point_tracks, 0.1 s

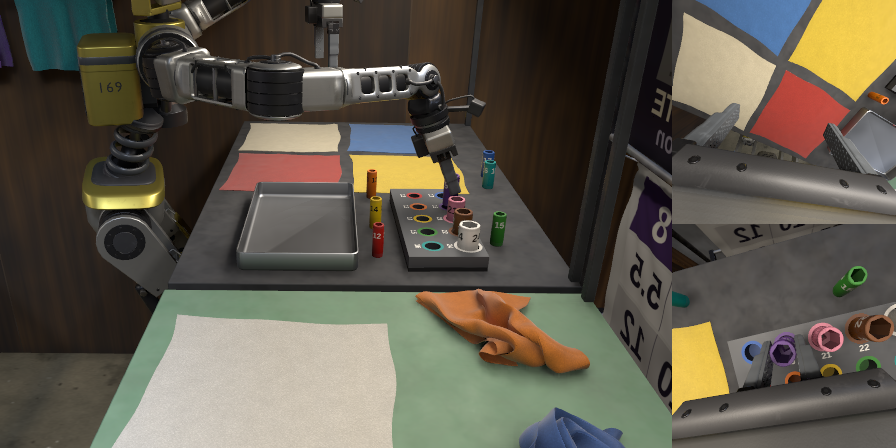R 221 -76 1200, 36 85 39, 1 42 -91, 28. L -24 -385 1460, -1 91 42, 27 41 -87, 110. Base. Camera 507, 1 -91 -42
0: (432.5, 125.8, 1.153)
1: (449.2, 178.6, 1.222)
2: (453.6, 187.8, 1.179)
10: (325.0, 1.5, 1.410)
11: (332.3, 61.5, 1.404)
12: (317.6, 51.5, 1.517)
base: (0.000, 0.000, 0.000)

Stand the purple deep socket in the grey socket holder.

0: (432.0, 125.7, 1.154)
1: (449.1, 179.5, 1.218)
2: (452.6, 186.7, 1.184)
